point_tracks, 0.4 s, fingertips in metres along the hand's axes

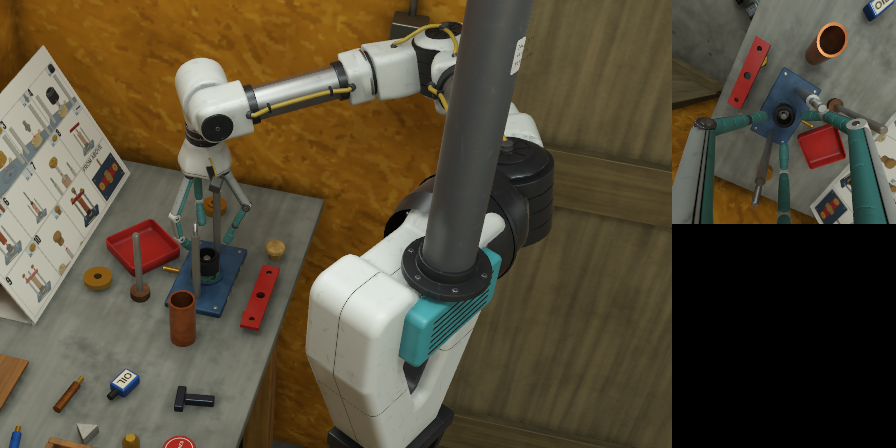R -220 16 1698, -7 75 65, -98 -19 11, 58, tips 0 -36 199, 31 18 200, -30 18 200. Base. Camera 2078, 8 -75 -66
0: (204.3, 177.3, 1.619)
1: (227.5, 237.0, 1.693)
2: (183.3, 228.3, 1.702)
3 thumb: (0.000, -0.036, 0.199)
4 index: (0.031, 0.018, 0.200)
5 middle: (-0.030, 0.018, 0.200)
base: (0.000, 0.000, 0.000)

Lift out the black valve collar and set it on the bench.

0: (205.2, 204.3, 1.656)
1: (227.6, 261.5, 1.731)
2: (184.3, 252.5, 1.739)
